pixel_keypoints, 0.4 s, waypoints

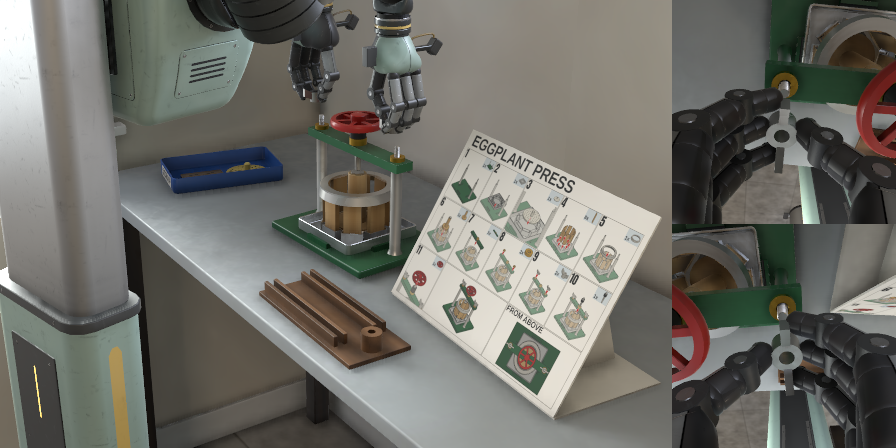R 94 -173 1719, 1 93 37, 58 30 -76, 16, tips 0 -16 144, 23 11 145, 0 18 147, -23 11 145. L -35 -245 1885, 0 92 40, 59 32 -74, 16, tips 0 16 145, 23 -10 144, 0 -17 146, -23 -11 145. Base. Camera 780, 0 -92 -39

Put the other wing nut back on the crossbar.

R557258513555361507564365514t500516493i500493498m500485494r500492497 L487224508490321511483317506t500484494i500506497m500516494r500506498 B500500500
